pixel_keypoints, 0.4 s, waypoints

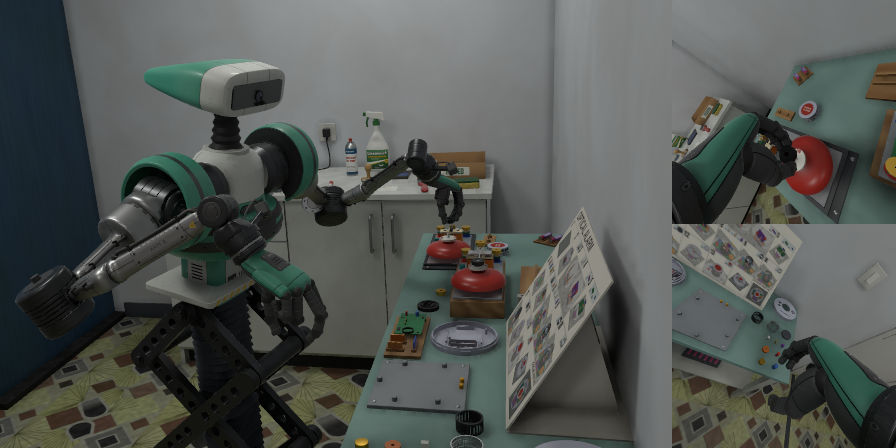R -66 167 1088, 7 96 28, 91 5 -40, 49, tips 15 14 124, 24 79 125, 6 79 125, -10 40 66, -21 39 60. L 309 -18 1875, 6 95 32, -76 25 -59, 22, tips 16 -28 125, 24 -65 125, 7 -66 125, -10 -43 55, -22 -42 51. Base. Camera 648, -7 -96 -28

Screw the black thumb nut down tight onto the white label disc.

R451549500438652501478660499t500500500i500500500m500500500l499500499 L609439515606503516612499513t501488497i498506498m500506498r500500500l501500501 B500500500
